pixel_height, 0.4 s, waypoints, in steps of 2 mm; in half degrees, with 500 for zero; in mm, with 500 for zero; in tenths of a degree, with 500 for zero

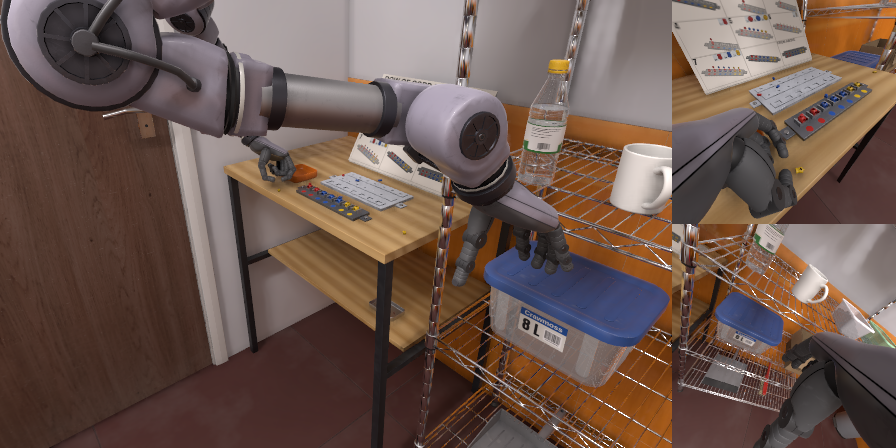R 204 303 471, 0 100 0, 91 0 41, 96, tips 15 -12 123, 26 105 124, 5 106 125, -16 106 122, -40 102 103. L -169 454 1150, 9 87 -49, -93 -10 -34, 5, tips 16 -32 109, 22 -61 110, 5 -43 75, -11 -40 66, -27 -38 59. Base. Camera 1273, 0 45 89, 100 1 0

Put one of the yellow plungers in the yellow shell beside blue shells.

R496265484501500500500t500500500i500500500r500500500 L278188403500492500501t500500500i500500500m500500500r500500499l500500500 B500500500
